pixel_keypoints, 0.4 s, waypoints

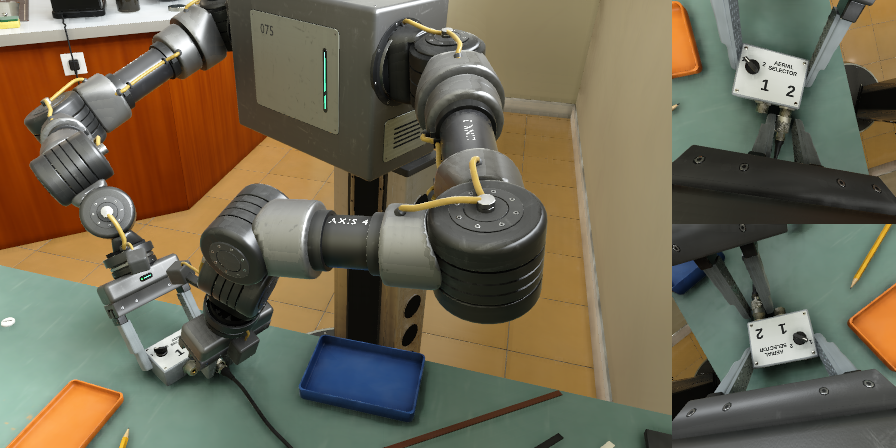R -235 175 811, 40 91 9, -70 37 -61, 80. L -164 192 786, -27 64 72, 70 -38 61, 24. Base. Camera 1397, 0 -85 -53

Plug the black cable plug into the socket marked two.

R301569502362660496310704508 L400646489400700490374725490 B500500500
